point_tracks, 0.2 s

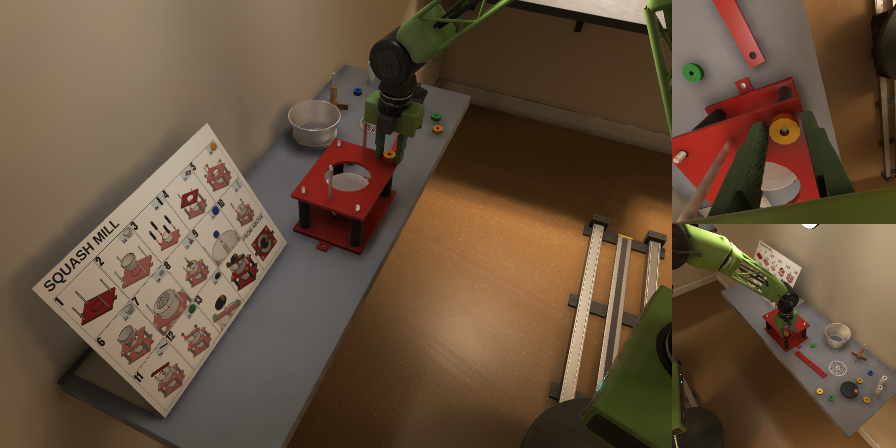R 115 -143 1167, -2 69 72, 87 37 -34, 35. Base. Camera 855, 1 -70 -72
0: (393.3, 109.7, 1.080)
1: (376.7, 152.5, 1.176)
2: (399.7, 160.9, 1.157)
base: (0.000, 0.000, 0.000)

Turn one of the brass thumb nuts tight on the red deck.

0: (393.3, 109.5, 1.080)
1: (375.5, 155.0, 1.170)
2: (400.9, 158.1, 1.164)
